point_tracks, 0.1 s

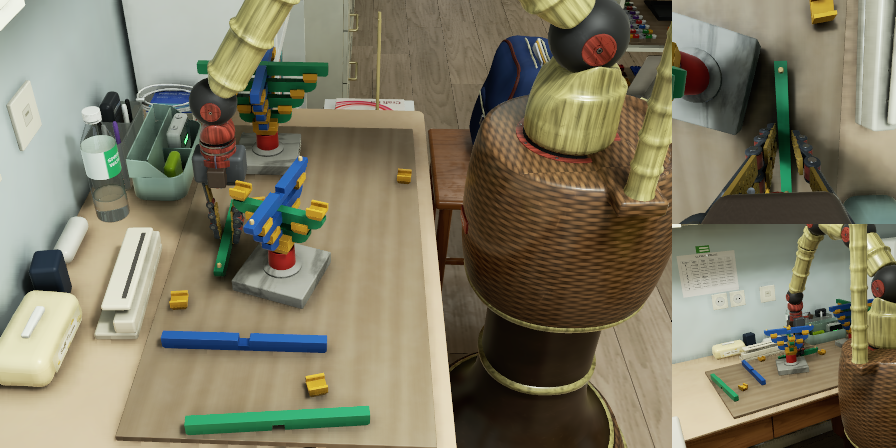R -212 9 1475, 0 79 61, -100 -2 3, 24. Camera 955, 0 -79 -61
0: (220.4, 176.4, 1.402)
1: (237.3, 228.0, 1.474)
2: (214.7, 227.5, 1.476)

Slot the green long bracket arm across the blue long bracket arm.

0: (220.5, 176.5, 1.402)
1: (231.1, 227.9, 1.475)
2: (220.9, 227.6, 1.475)
